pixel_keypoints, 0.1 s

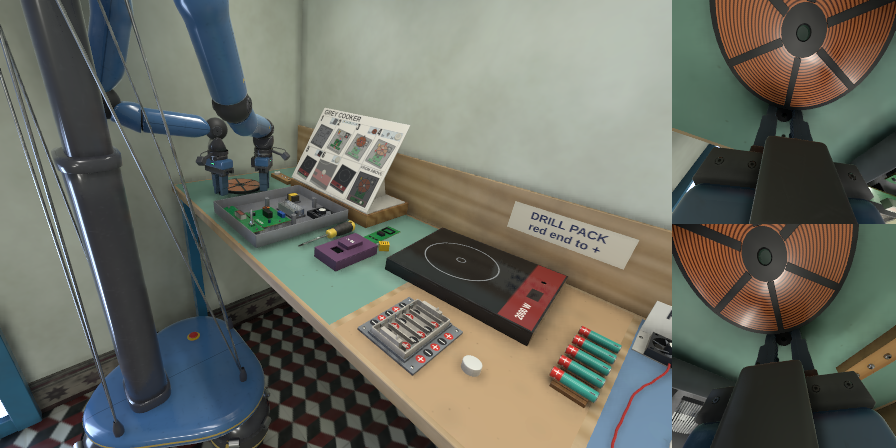R -281 -148 1273, -7 90 43, 1 -43 90, 22. L -425 -122 1196, -7 90 43, 86 28 -43, 22. Base. Camera 1295, 7 -90 -43

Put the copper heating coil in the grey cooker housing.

R427395498428441506428439490 L382399497387447501383445493 B500500500
